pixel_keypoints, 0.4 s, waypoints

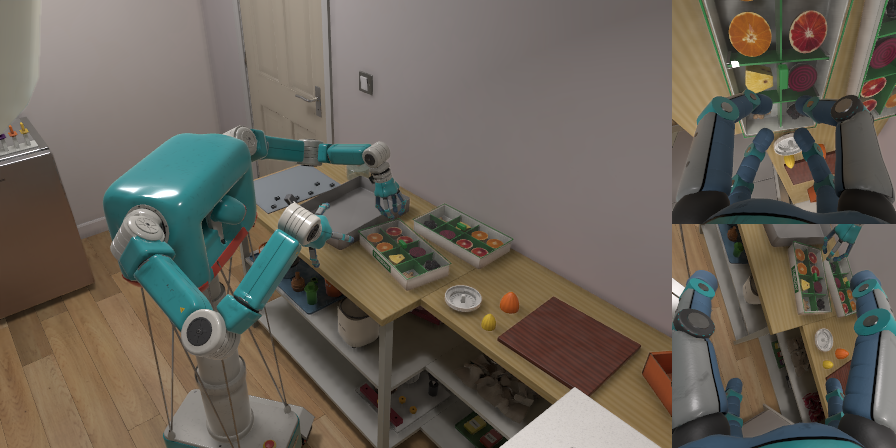R -35 27 1370, 19 12 97, 97 15 -21, 126, tips 0 -73 123, 72 0 123, 0 72 123, -72 0 123. L 194 -38 1885, 30 86 41, 32 -50 81, 32, tips 0 22 123, 23 0 123, 0 -23 123, -22 0 123. Base. Camera 1172, -3 -84 -54

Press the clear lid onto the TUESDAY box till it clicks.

done
